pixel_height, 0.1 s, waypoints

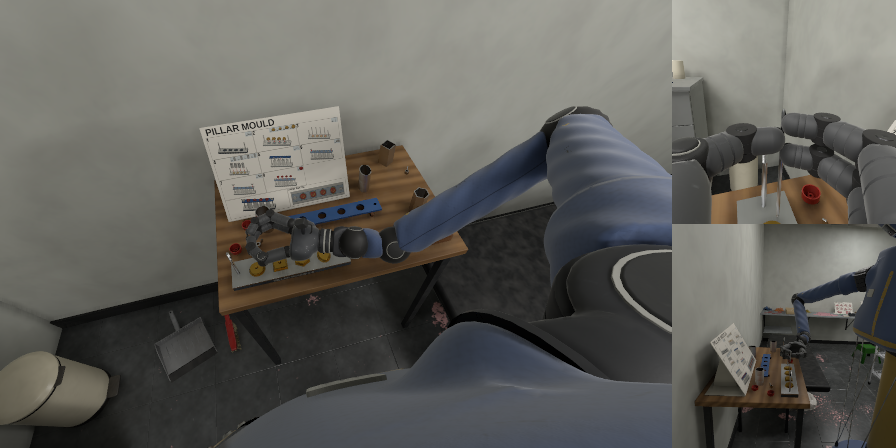R -219 602 405, -100 0 7, 7 0 100, 0, tips 0 -11 158, 15 7 160, -15 7 160. Head -22 53. Camera 783, 0 81 59, 100 0 0

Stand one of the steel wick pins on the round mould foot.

R245243157500499500501t500505497i500496498m500497499 E501497
